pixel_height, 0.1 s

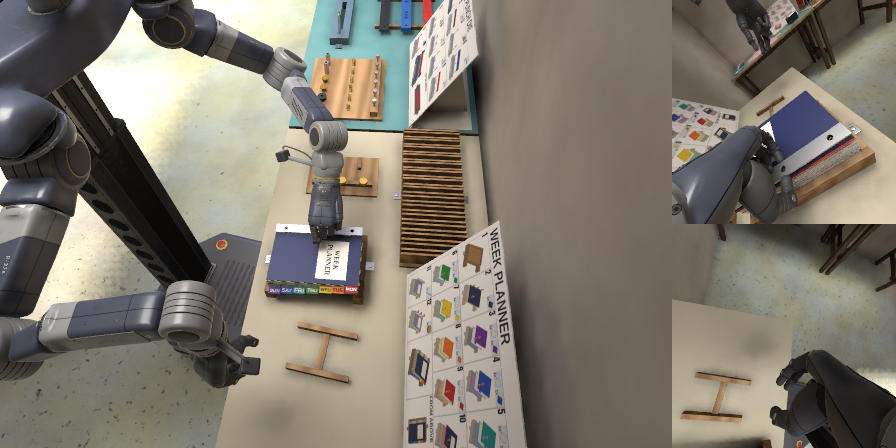R -196 770 226, 34 82 46, -48 57 -66, 29, tips 14 25 124, 23 68 126, 7 69 125, -10 40 66, -22 39 59. L -77 874 548, -2 100 -4, 9 4 99, 9, tips 18 -30 106, 18 -63 108, 6 -44 67, -10 -41 59, -22 -40 54. Base. Camera 956, -4 84 55, 100 5 0

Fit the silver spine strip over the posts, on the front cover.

R247353186500500500499t500500500i500500500m500500500r500500499l500500500 L320232082500500500504t500504500i500497499m500500500r500500500l500500500 B500500500
